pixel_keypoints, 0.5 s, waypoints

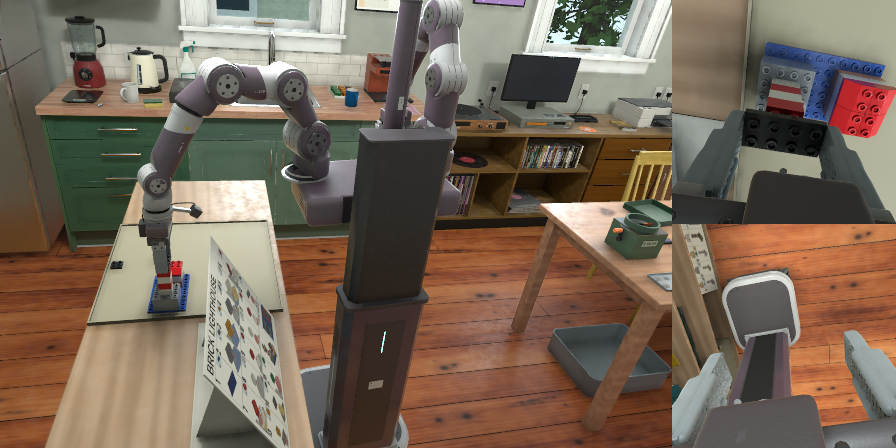R 190 -271 1640, -8 87 49, 96 -7 28, 94. L -438 92 1215, -9 87 49, -19 -50 84, 63. Base. Camera 866, 8 -86 -50

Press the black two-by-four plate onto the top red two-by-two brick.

R559330500539381500569380500 L324494503330543499327568506 B500500500
